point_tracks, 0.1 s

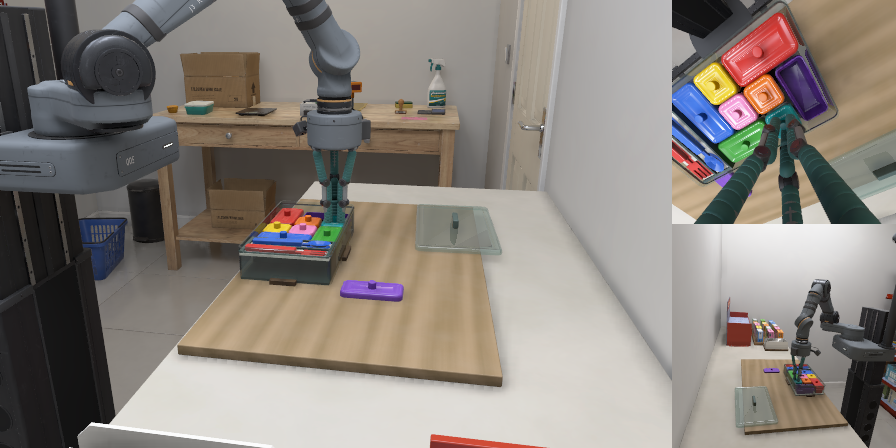R -3 -17 1081, 0 94 33, -1 -33 94, 11. Base. Camera 409, 0 -95 -33
0: (333.5, 153.4, 1.041)
1: (333.7, 216.9, 1.066)
2: (333.6, 211.8, 1.096)
base: (0.000, 0.000, 0.000)

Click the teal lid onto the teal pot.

0: (333.1, 158.4, 1.043)
1: (333.2, 220.8, 1.074)
2: (333.1, 217.5, 1.092)
